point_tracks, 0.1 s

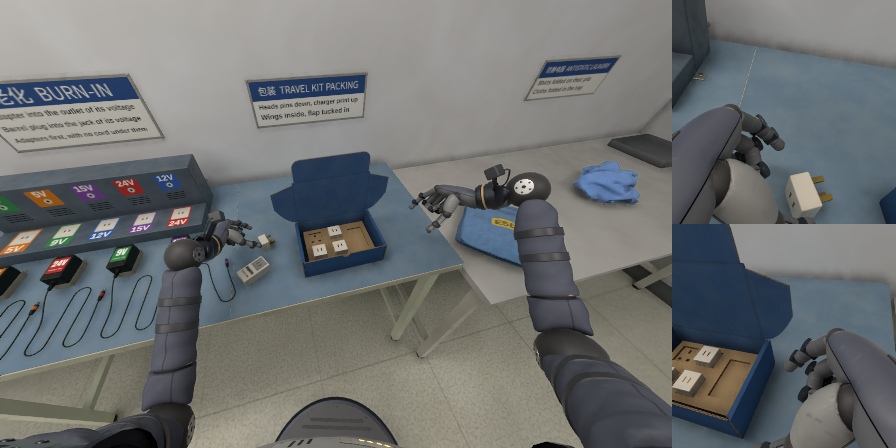R 231 -22 605, -64 64 41, -26 -69 67, 50, tips 15 2 125, 15 92 126, 7 43 74, -10 41 66, -21 39 60. L -256 36 688, 59 21 78, 55 60 -58, 47, tips 15 -4 124, 15 -88 125, 6 -43 74, -10 -40 66, -21 -39 59. Head 1 46. Camera 587, 0 -70 -72
0: (459.4, 183.1, 0.555)
1: (427.7, 224.1, 0.581)
2: (414.1, 206.6, 0.628)
3: (0.015, 0.002, 0.125)
4: (0.015, 0.092, 0.126)
5: (0.007, 0.043, 0.074)
6: (-0.010, 0.041, 0.066)
7: (-0.021, 0.039, 0.060)
10: (211.8, 226.8, 0.595)
11: (255.3, 241.7, 0.669)
12: (248.1, 227.9, 0.708)
13: (0.015, -0.004, 0.124)
14: (0.015, -0.088, 0.125)
15: (0.006, -0.043, 0.074)
16: (-0.010, -0.040, 0.066)
17: (-0.021, -0.039, 0.059)
head: (0.025, 0.801)

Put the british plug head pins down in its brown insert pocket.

0: (459.4, 183.0, 0.555)
1: (427.6, 223.9, 0.581)
2: (414.1, 206.6, 0.628)
4: (0.015, 0.092, 0.125)
7: (-0.021, 0.039, 0.059)
10: (219.5, 231.4, 0.617)
11: (260.4, 244.6, 0.693)
12: (253.8, 232.5, 0.728)
13: (0.015, -0.009, 0.124)
14: (0.015, -0.082, 0.125)
16: (-0.010, -0.040, 0.065)
17: (-0.022, -0.039, 0.059)
